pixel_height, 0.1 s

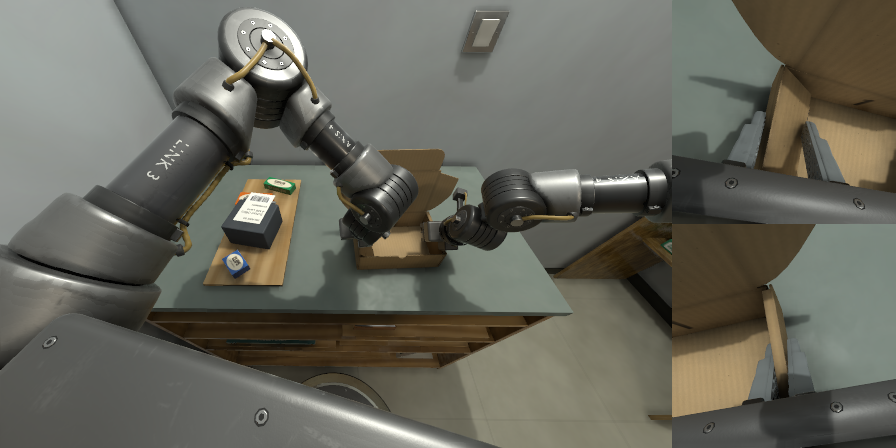R 266 500 396, -2 82 58, 100 0 4, 9. L 69 483 387, 5 84 54, 99 -9 5, 39. Base. Head 14 49. Camera 531, 0 76 65, 100 0 0

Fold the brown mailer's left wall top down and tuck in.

R428233030499499500491 L359234035505500509497 B500500500 E499500
